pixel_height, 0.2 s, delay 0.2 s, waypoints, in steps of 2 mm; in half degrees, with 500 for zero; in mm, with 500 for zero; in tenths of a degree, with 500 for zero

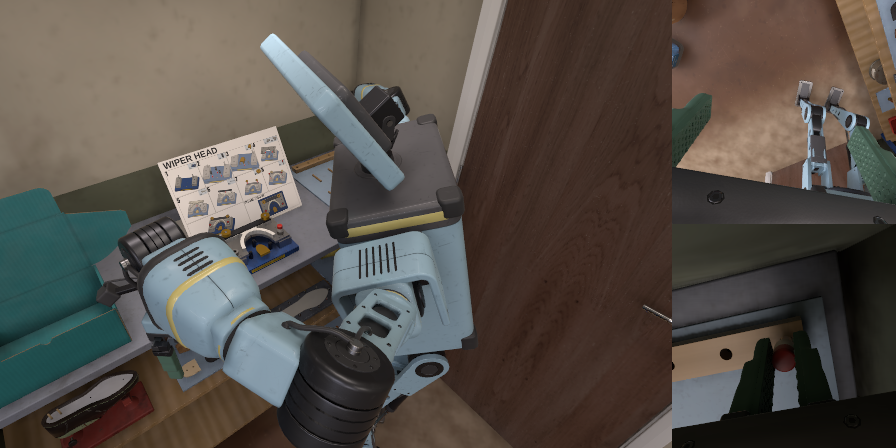R 81 852 1595, -10 99 13, 78 0 63, 17. L -233 586 390, 0 100 0, 4 0 100, 110. Base. Camera 1770, 2 64 77, 100 -3 0

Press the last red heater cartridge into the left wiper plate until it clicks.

R348129486501500500483 L187338592 B501501500
